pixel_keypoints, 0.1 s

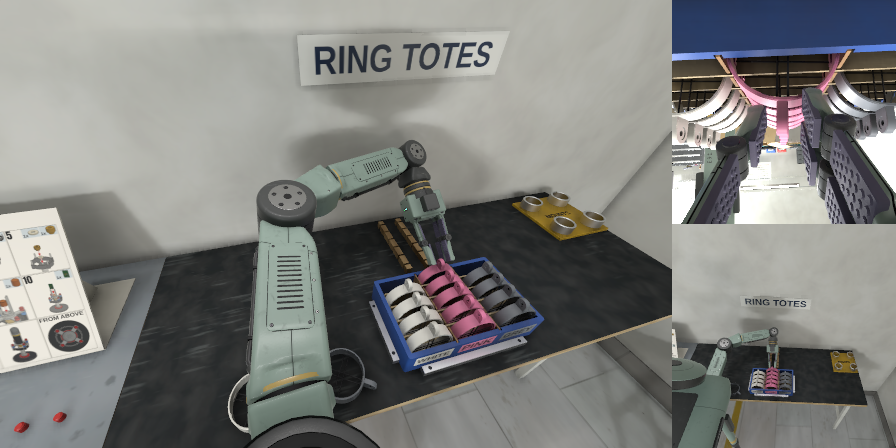R 234 72 583, 24 95 -19, 97 -21 16, 26. Base. Head -13 40. Camera 546, 0 -77 -64

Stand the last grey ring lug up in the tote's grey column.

R586469493592545493610539493 B500500500
